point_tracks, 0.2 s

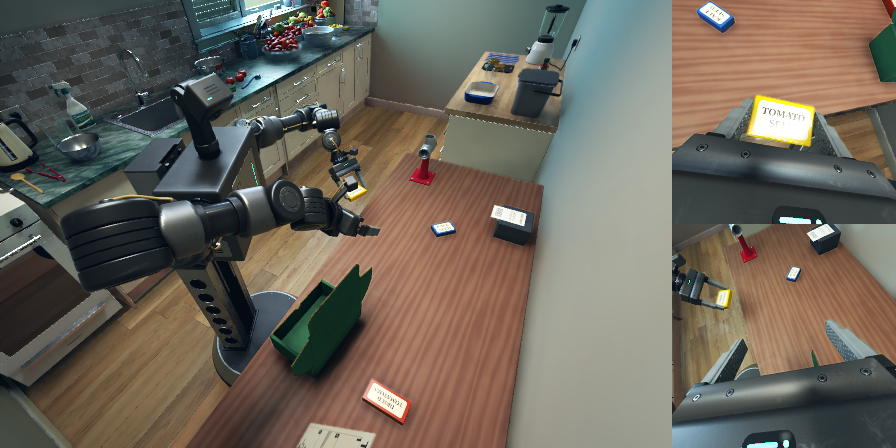R 52 -9 783, 52 9 85, 74 45 -50, 110. L 75 -127 1196, 44 89 10, -79 44 -42, 81. Base. Camera 883, -4 -72 -69
0: (330.0, 214.0, 0.681)
1: (336.4, 208.5, 0.816)
2: (376.2, 231.2, 0.750)
10: (340.6, 161.9, 1.184)
11: (344.1, 195.5, 1.174)
12: (364.1, 185.1, 1.217)
base: (0.000, 0.000, 0.000)

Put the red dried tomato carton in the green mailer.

0: (329.5, 214.9, 0.680)
1: (336.3, 209.1, 0.814)
2: (376.0, 231.9, 0.748)
10: (340.4, 161.9, 1.183)
11: (344.2, 195.3, 1.174)
12: (363.8, 185.1, 1.216)
